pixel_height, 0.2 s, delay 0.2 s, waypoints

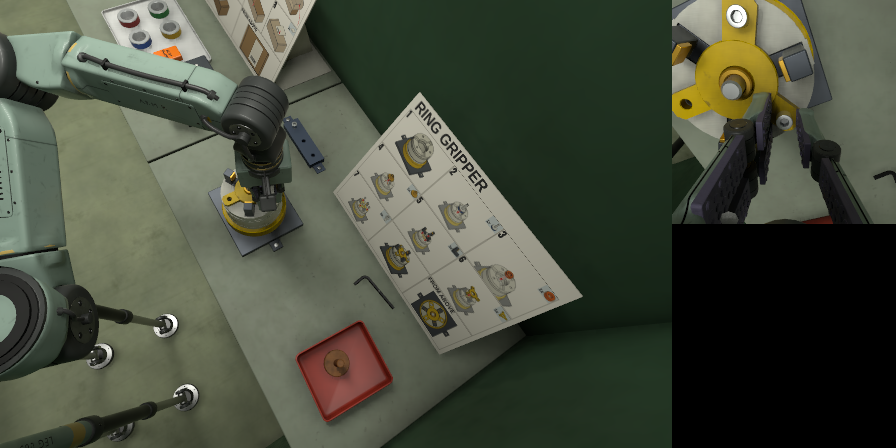R -59 632 291, 0 100 0, 99 0 16, 19. Base. Camera 760, 10 93 35, 99 -11 0

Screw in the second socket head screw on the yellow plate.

R268195128500501500481 B500500499
